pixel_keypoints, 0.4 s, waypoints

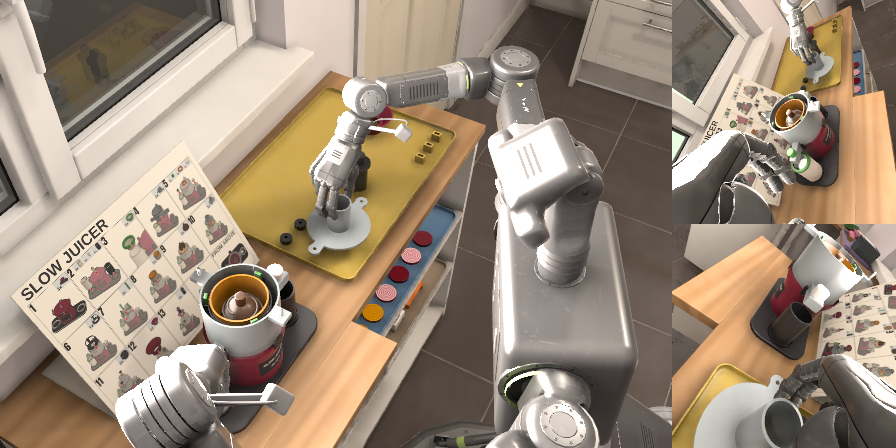R 6 -39 1451, 0 67 74, -57 60 -56, 40, tips 15 19 124, 24 74 125, 6 74 125, -10 40 61, -21 40 55. L -148 225 883, 0 67 74, 7 74 -67, 32, tips 15 -23 124, 24 -70 125, 6 -70 125, -10 -40 66, -22 -39 59. Base. Camera 1957, 0 -68 -74

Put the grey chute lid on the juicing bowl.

R487369426497433427479451435t503529492i498484497m499486496r500500497l500500498 L365694500378805498380743502t500500500i500500500r500500500l501500499 B500500500
